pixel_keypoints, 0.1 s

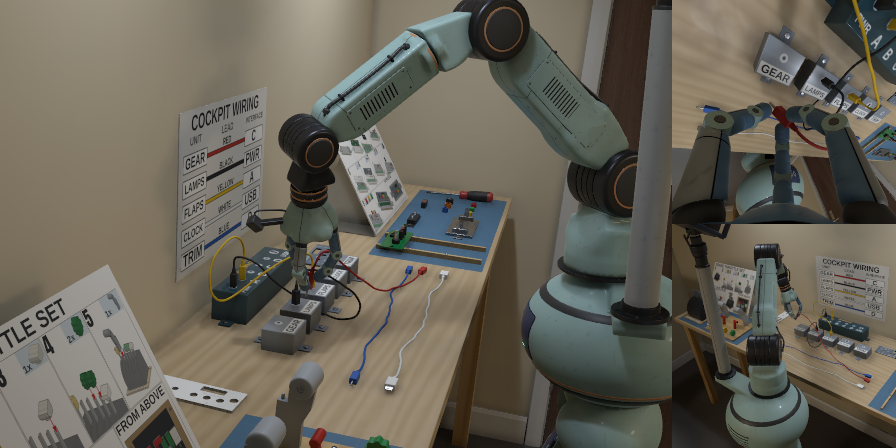R -44 86 1439, -1 84 54, 31 -51 80, 18, tips 0 -25 147, 12 5 145, -12 4 145. Base. Camera 636, 7 -96 -29

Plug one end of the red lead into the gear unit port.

R455496492460581508464568498t500500500i490499496m510499495 B500500500
